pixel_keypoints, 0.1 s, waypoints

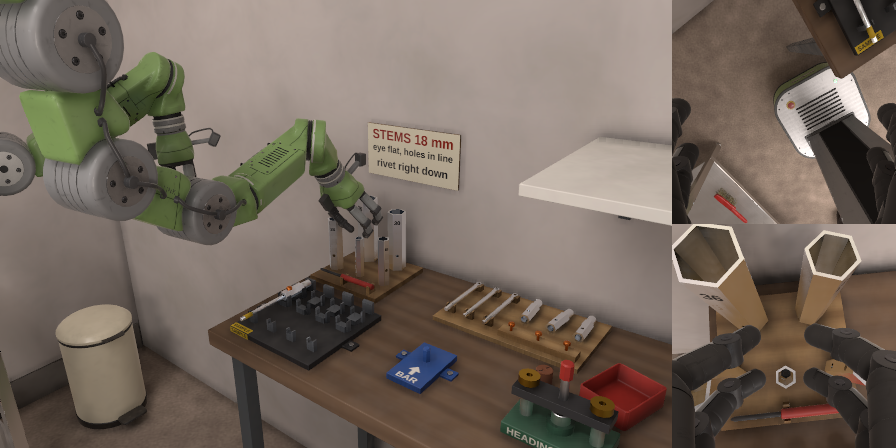R 56 -1 1264, 43 62 66, 70 24 -68, 30, tips 18 -24 147, 18 22 147, -18 22 147, -18 -22 147. L -298 -37 1168, 13 94 32, 23 28 -93, 126, tips 18 74 147, 18 -74 147, -18 -74 147, -18 74 147. Base. Camera 603, -4 -93 -37

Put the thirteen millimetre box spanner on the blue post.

R503459507517507508535517505t500500500i500501500m500501500r500499500 L339384499351486499352458500 B499500500
